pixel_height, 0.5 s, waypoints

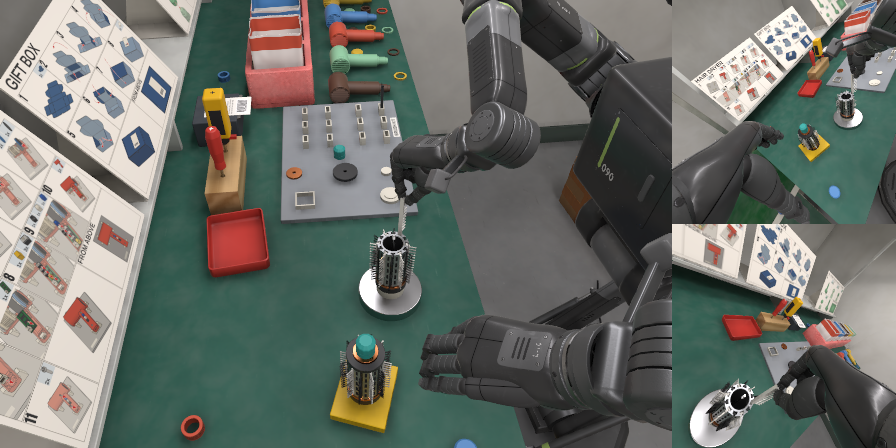R 94 602 607, -9 99 9, -71 -13 69, 0, tips 16 39 124, 17 52 126, 7 45 62, -10 43 56, -22 42 51. L 145 507 249, 8 98 16, 89 0 -45, 96, tips 15 12 123, 21 -106 124, 4 -106 125, -13 -107 122, -28 -104 102. Base. Camera 840, -3 74 67, 100 3 0

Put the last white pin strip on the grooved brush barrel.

R405200225500496500500t502512495i501487494m500499501r500500500l500500500 L492371333 B500500500
